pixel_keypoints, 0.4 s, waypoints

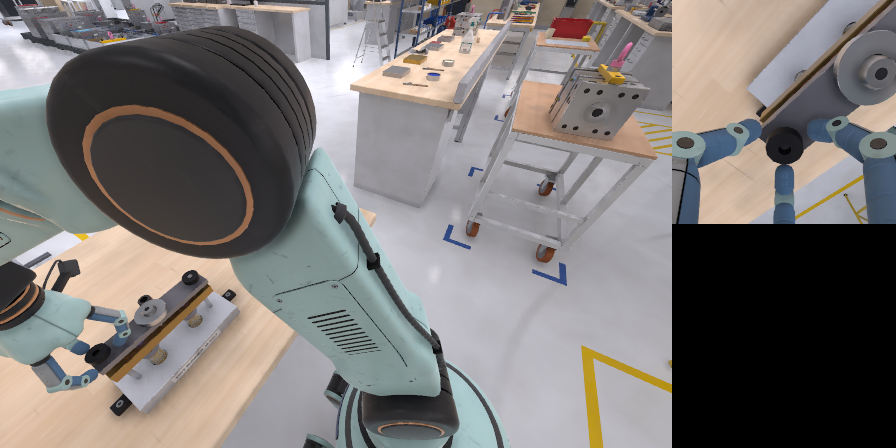R -392 211 420, 0 71 70, 97 18 -18, 45, tips 0 -30 146, 26 16 146, -27 16 147. Base. Head -66 45. Camera 1467, 0 -71 -70

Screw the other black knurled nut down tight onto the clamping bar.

R201641501248683501274699500t500504500i496497499m505497500
